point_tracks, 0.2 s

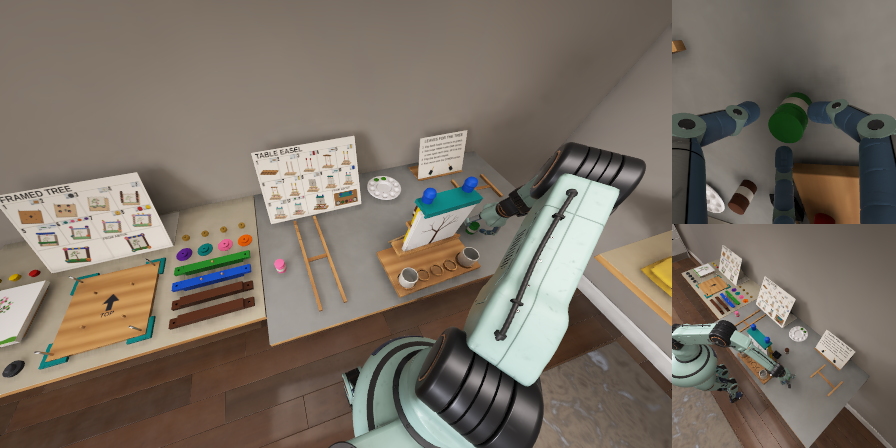R 576 -1 915, -1 31 95, -48 83 -28, 49, tips 0 -33 146, 28 16 146, -28 16 145. Base. Head -17 53. Camera 1562, 0 -61 -79
0: (496.6, 212.3, 0.800)
1: (478.6, 215.7, 0.924)
2: (473.5, 229.8, 0.905)
3: (0.000, -0.033, 0.146)
4: (0.028, 0.016, 0.146)
5: (-0.028, 0.016, 0.145)
base: (0.000, 0.000, 0.000)
head: (-0.300, 0.918)

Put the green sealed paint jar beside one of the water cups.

0: (495.2, 214.3, 0.808)
1: (477.3, 217.9, 0.931)
2: (472.6, 230.8, 0.913)
3: (0.000, -0.031, 0.146)
4: (0.026, 0.015, 0.145)
5: (-0.027, 0.016, 0.146)
head: (-0.299, 0.918)
